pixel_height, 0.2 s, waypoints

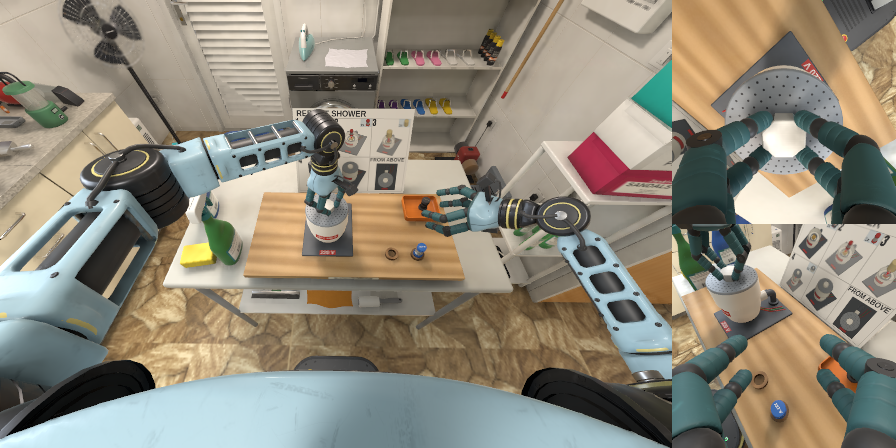R 245 447 344, -66 55 51, 61 0 79, 64, tips 19 -40 131, 19 40 131, -19 40 131, -19 -40 131. L -26 495 396, 0 100 0, -65 0 -76, 18, tips 20 16 129, 19 -18 130, -19 -19 130, -19 19 130. Base. Head 1 56. Camera 702, 0 83 56, 100 0 0

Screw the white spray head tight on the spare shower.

R436208256t500500500i500500500m500500500r500500500 L325203208500504500518t499511501i500490500m500490500r500510500 B500500500
